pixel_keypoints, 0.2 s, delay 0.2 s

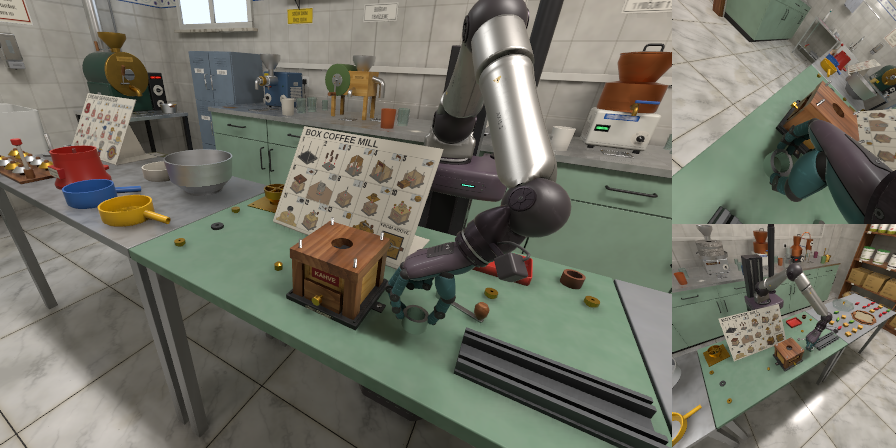R 135 148 510, -5 89 44, -93 -20 30, 35, tips 15 23 124, 24 73 125, 6 72 125, -10 40 59, -21 40 54. Base. Camera 419, 4 -89 -45

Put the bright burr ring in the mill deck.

R568430503569537508545529497t500509498i499493499m500495499r500501497l500501498
